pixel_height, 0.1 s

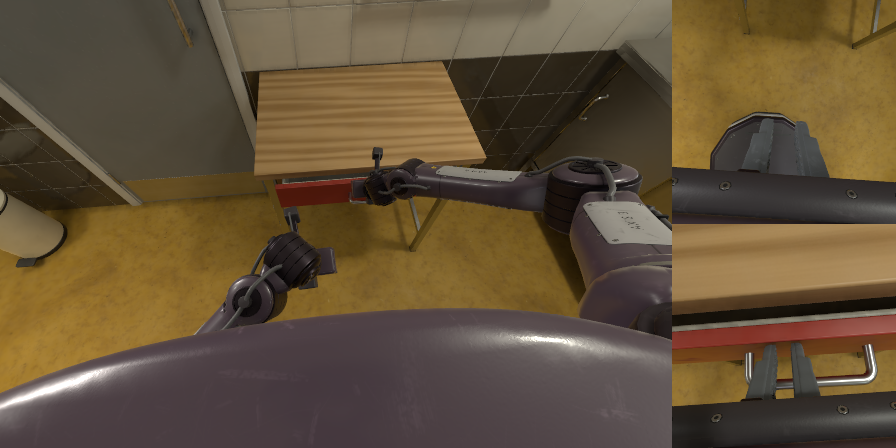R 91 695 503, -9 80 60, 99 2 11, 13. L -50 587 208, 7 96 29, 99 -10 10, 20. Base. Camera 783, 0 88 47, 100 0 0

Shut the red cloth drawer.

R364185088500500500500 L313266196 B500500500
